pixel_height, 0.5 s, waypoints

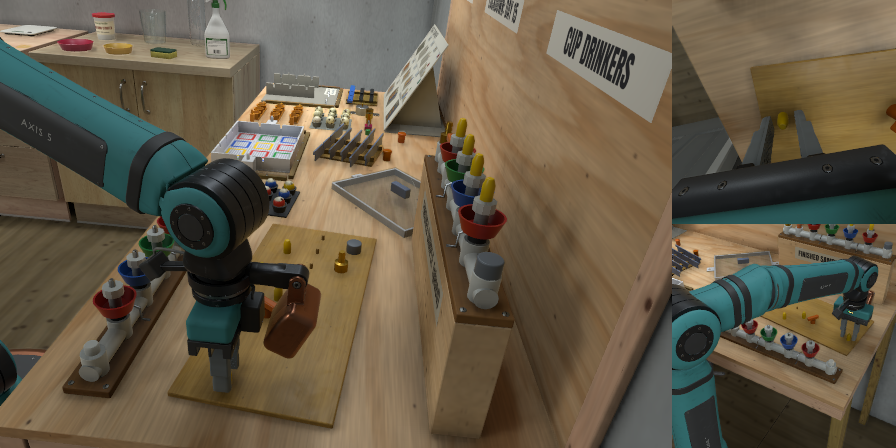R -105 466 460, 0 100 0, 8 0 100, 28. Camera 496, 3 48 87, 100 -6 0

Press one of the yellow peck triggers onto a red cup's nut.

R226373024500500500472
